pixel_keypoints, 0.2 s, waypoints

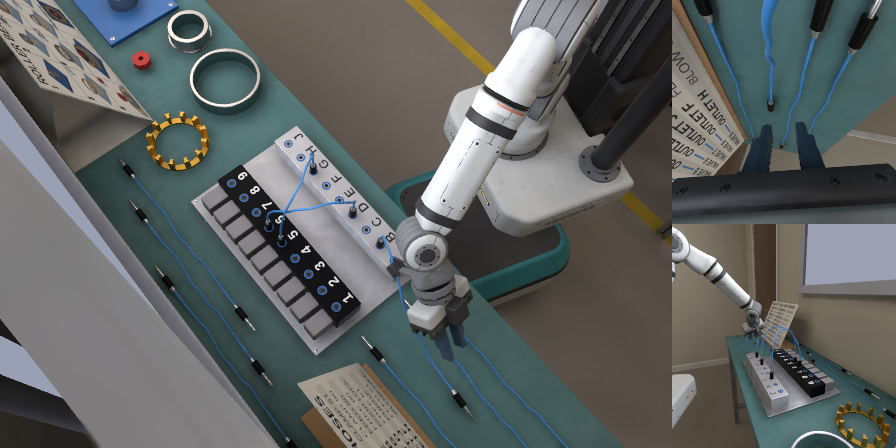R 201 210 1116, 31 81 50, 66 -56 50, 25. Base. Camera 1195, 2 -39 -92

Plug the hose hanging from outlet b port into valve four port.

R591643505602730507622706498
